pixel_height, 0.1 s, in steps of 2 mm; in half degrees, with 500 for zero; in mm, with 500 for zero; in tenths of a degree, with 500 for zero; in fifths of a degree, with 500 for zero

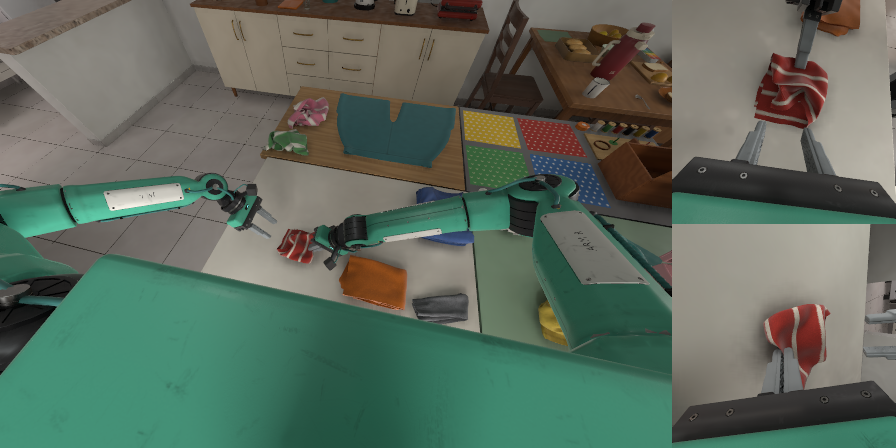R -75 671 323, -63 76 14, -75 -65 16, 2. L -214 623 370, 57 81 -13, -21 0 -98, 46. Base. Head 12 58. Camera 1502, 0 85 53, 100 0 0

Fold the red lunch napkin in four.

R312247415500500500498 L270227438 B500500500
